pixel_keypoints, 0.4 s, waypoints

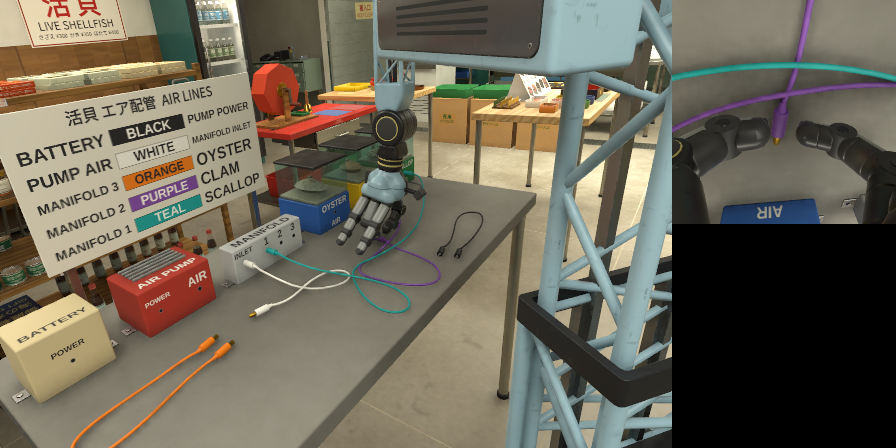R 115 25 1130, -7 90 43, -67 28 -69, 20, tips 0 -23 158, 30 123 159, 0 20 160, -30 122 159. Base. Camera 517, -8 -91 -41

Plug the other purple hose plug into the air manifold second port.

R549462509549522508540530508t500500500i500502498m500500500r500503497 B500500500
